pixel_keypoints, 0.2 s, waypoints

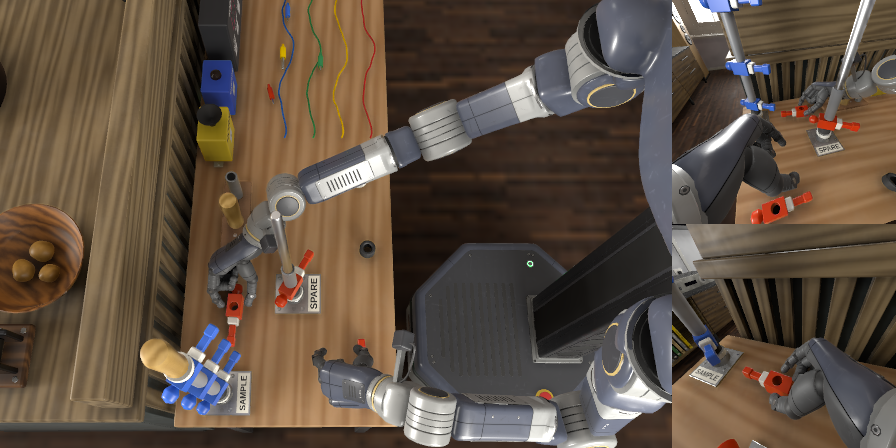R -196 147 1198, 3 88 47, -100 5 -3, 22, tips 15 21 124, 15 72 125, 6 43 74, -10 40 66, -21 40 59. L 7 220 1076, -5 -22 97, 100 -7 4, 28, tips 15 -17 125, 15 -77 125, 7 -43 74, -10 -41 66, -21 -39 60. Base. Camera 1920, 1 -35 -94

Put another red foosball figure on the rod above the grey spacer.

R392537506407617505389618506t500503500i500495500m500500500l500500500 L508737500519687500488690500t500500500i500501500m500500500r500500499l500500500 B500500500
